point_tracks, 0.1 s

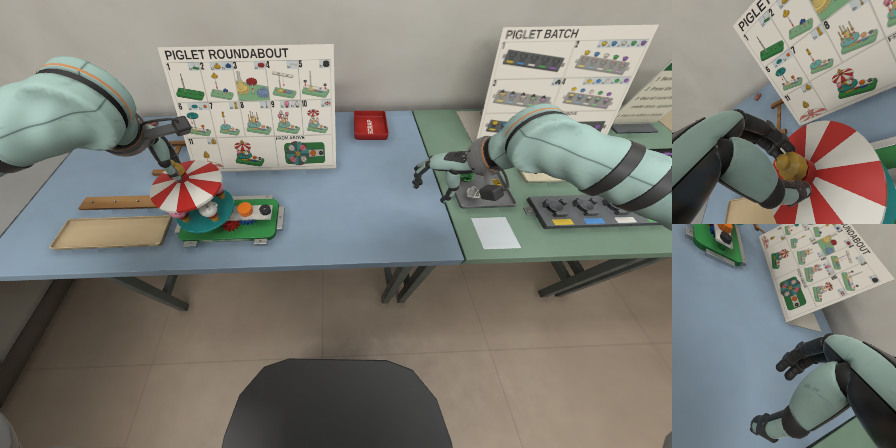R 205 -72 514, 0 55 84, -70 -60 39, 51, tips 13 8 105, 20 71 105, 5 71 106. L -310 -105 458, 2 55 83, 51 71 -49, 30, tips 13 -18 105, 20 -60 105, 5 -61 105. Base. Head 1 46. Camera 515, 0 -54 -84
0: (453.1, 143.3, 0.414)
1: (444.7, 198.5, 0.500)
2: (416.6, 180.8, 0.528)
3: (0.013, 0.008, 0.105)
4: (0.020, 0.071, 0.105)
5: (0.005, 0.071, 0.106)
10: (126.1, 108.3, 0.358)
11: (175.7, 176.0, 0.446)
12: (170.9, 160.4, 0.470)
13: (0.013, -0.018, 0.105)
14: (0.020, -0.060, 0.105)
15: (0.005, -0.061, 0.105)
base: (0.000, 0.000, 0.000)
head: (0.017, 0.803)

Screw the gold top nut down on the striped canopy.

0: (453.3, 143.3, 0.414)
1: (444.8, 198.5, 0.500)
2: (416.7, 180.8, 0.528)
3: (0.012, 0.008, 0.105)
4: (0.020, 0.070, 0.105)
10: (126.7, 106.5, 0.356)
11: (180.0, 172.4, 0.448)
12: (165.9, 160.6, 0.466)
15: (0.005, -0.060, 0.105)
